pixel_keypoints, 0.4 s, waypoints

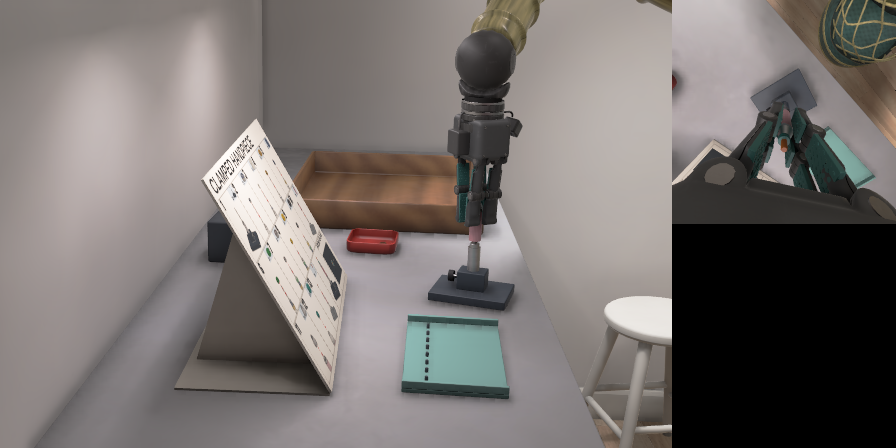R 216 -19 1357, -1 96 28, 38 27 -88, 14. Camera 497, 2 -96 -28

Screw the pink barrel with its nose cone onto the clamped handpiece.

R643369501633479499643487502
